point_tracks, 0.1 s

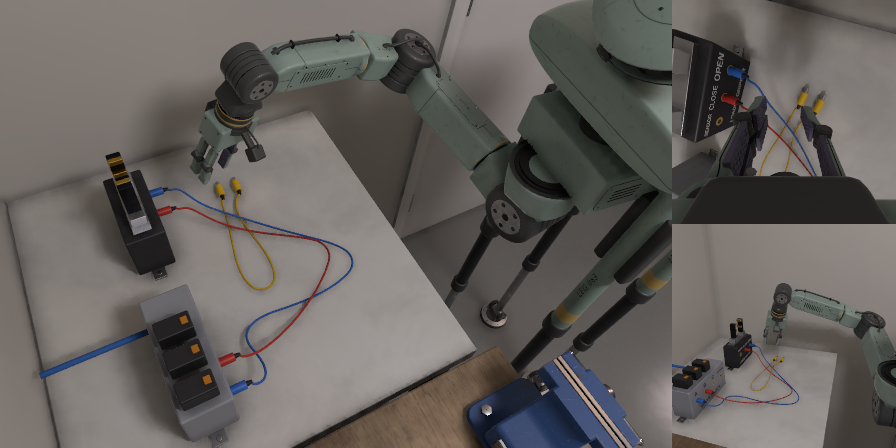R -233 -112 994, -41 48 77, 65 -44 62, 44. Base. Camera 877, 7 -58 -81
0: (228.0, 123.9, 0.901)
1: (198.4, 170.1, 0.974)
2: (225.2, 157.6, 1.014)
base: (0.000, 0.000, 0.000)

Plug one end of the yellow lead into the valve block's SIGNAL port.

0: (226.9, 120.4, 0.906)
1: (200.1, 164.5, 0.987)
2: (231.5, 157.8, 1.019)
